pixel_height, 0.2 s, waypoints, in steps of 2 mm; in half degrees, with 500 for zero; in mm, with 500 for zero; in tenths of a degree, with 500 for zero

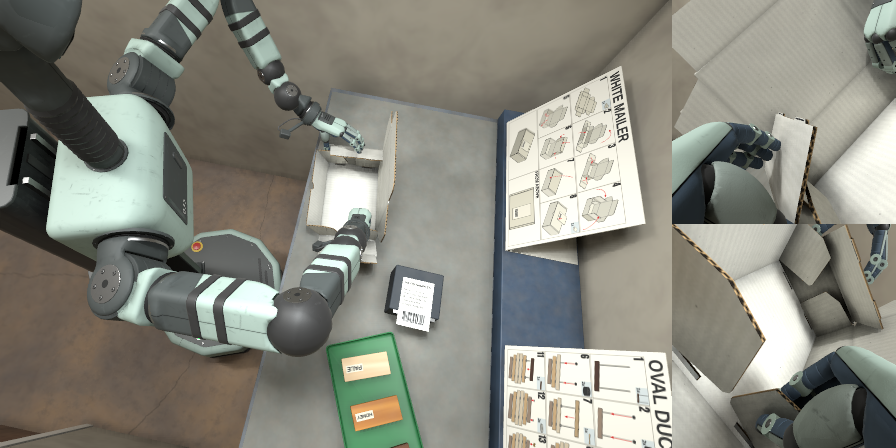R 108 895 353, 22 97 -1, 13 -2 99, 0, tips 14 31 103, 18 41 105, 4 40 104, -10 44 100. L 62 851 569, 38 88 -29, -86 45 24, 80, tips 12 1 104, 17 -92 101, 3 -93 102, -10 -94 100. Base. Camera 1744, 5 92 38, 100 -5 0

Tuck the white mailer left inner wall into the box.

R356230422500499501500t501525488i498481489m500495498r500500500 L341150445503502502484t501491501i500510504m500505502r500501500 B500500500
